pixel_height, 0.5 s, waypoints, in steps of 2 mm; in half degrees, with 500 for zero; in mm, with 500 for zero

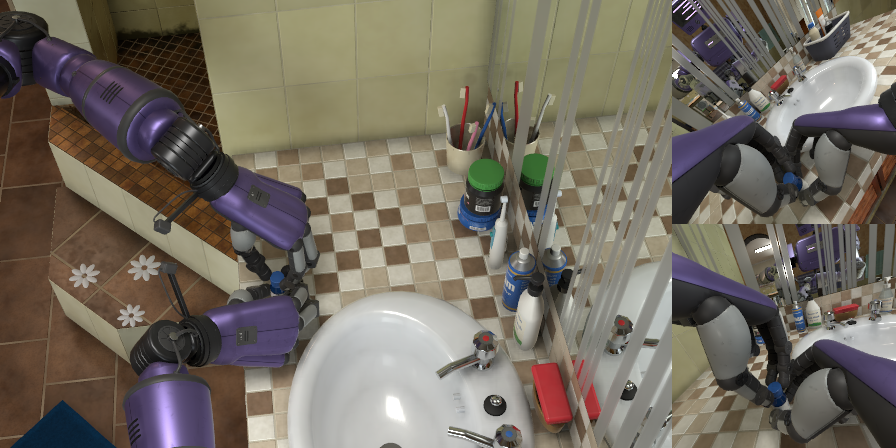R -170 1566 1056, 9 64 77, 99 -1 -11, 26, tips 26 55 217, 41 107 220, 12 109 219, -18 75 98, -39 73 89. L -170 1513 1063, 0 100 0, -97 0 22, 16, tips 26 -59 217, 41 -104 219, 10 -99 218, -18 -71 102, -38 -72 92. Camera 2458, -3 79 62, 100 4 0

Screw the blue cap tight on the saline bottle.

R278291446500500500486t500523493i498490497m499486494r500500500l501499500 L276273473501539500485t502484495i498509497m500506497r500497496l500499497
